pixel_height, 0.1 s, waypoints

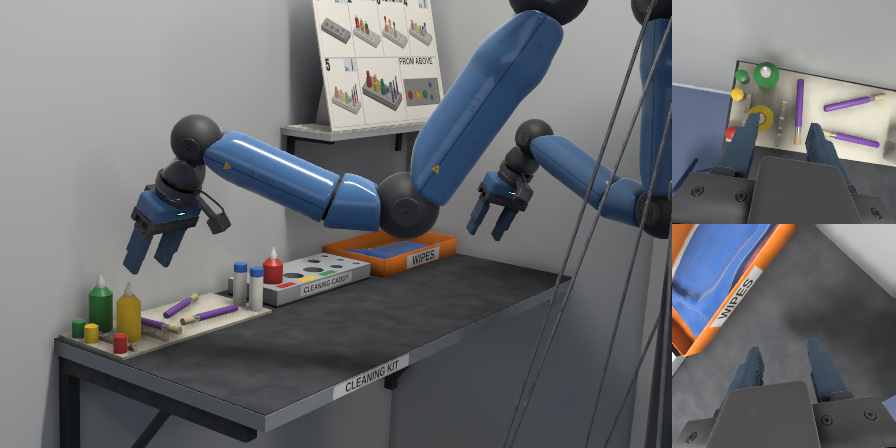R 329 420 1986, -33 91 26, 92 24 31, 50. L -275 386 1485, -36 89 28, 60 0 80, 53. Base. Camera 517, 1 21 98, 100 -5 0

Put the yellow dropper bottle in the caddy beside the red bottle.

R484229097499501499500 L132280101497500496500 B500500500
